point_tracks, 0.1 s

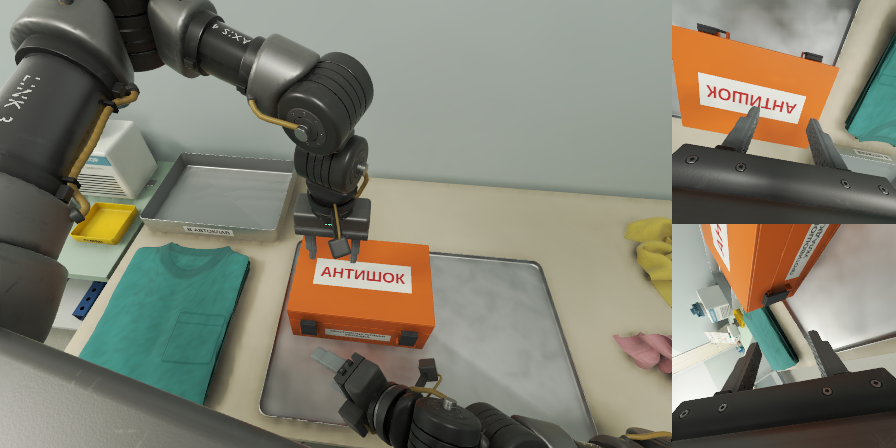R -10 235 529, -62 -4 79, 43 82 38, 60. L -5 50 571, 0 64 77, -99 -9 8, 60. Base. Camera 689, 0 -64 -77
0: (383.3, 404.4, 0.434)
1: (317.5, 352.3, 0.513)
2: (339.4, 384.6, 0.544)
10: (331.6, 205.0, 0.478)
11: (309.6, 249.9, 0.574)
12: (355.3, 254.2, 0.567)
base: (0.000, 0.000, 0.000)

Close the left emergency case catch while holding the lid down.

0: (383.0, 404.3, 0.435)
1: (317.4, 352.1, 0.514)
2: (339.3, 384.4, 0.545)
10: (331.7, 205.4, 0.479)
11: (309.6, 250.1, 0.574)
12: (355.2, 254.5, 0.568)
